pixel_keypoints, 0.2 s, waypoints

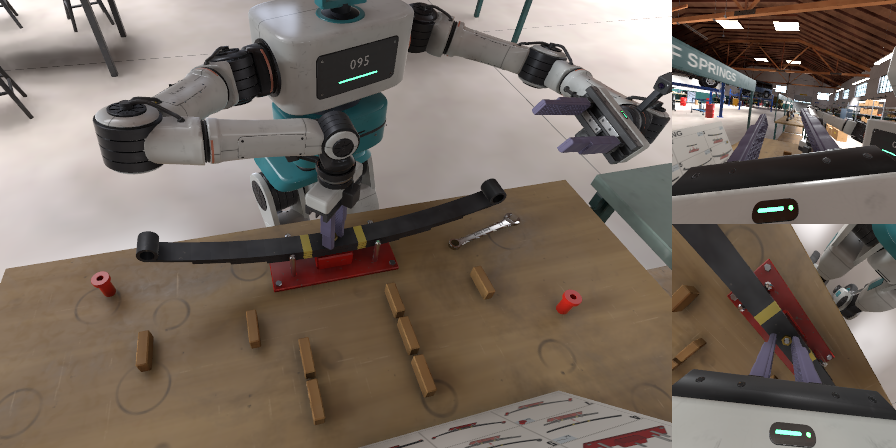R -6 26 846, -3 65 76, 52 -64 57, 28. L 334 -149 611, -87 13 -48, -33 -86 38, 62. Base. Camera 743, 3 -66 -75

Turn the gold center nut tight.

R497458499492522508498513489 L761351499 B500500500
